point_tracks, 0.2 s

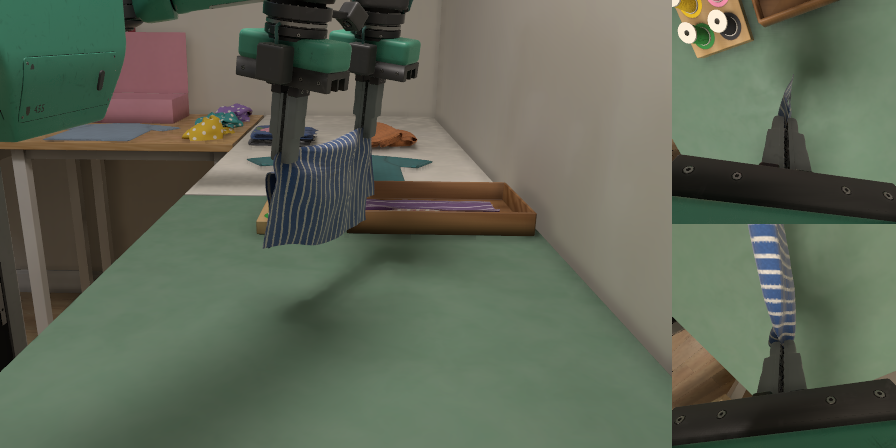R -55 -80 682, -12 92 36, 87 27 -42, 2. L 40 -130 848, -9 91 41, 87 26 -41, 2. Base. Camera 321, 1 -96 -29
0: (294.6, 35.3, 0.639)
1: (275.6, 146.9, 0.687)
2: (292.8, 151.6, 0.678)
10: (374.2, 34.9, 0.799)
11: (371.8, 128.2, 0.843)
12: (357.0, 124.8, 0.852)
base: (0.000, 0.000, 0.000)

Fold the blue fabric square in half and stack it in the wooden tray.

0: (300.0, 35.5, 0.645)
1: (281.3, 145.8, 0.694)
2: (296.4, 150.1, 0.686)
10: (379.0, 34.9, 0.804)
11: (375.4, 127.3, 0.849)
12: (362.4, 124.3, 0.858)
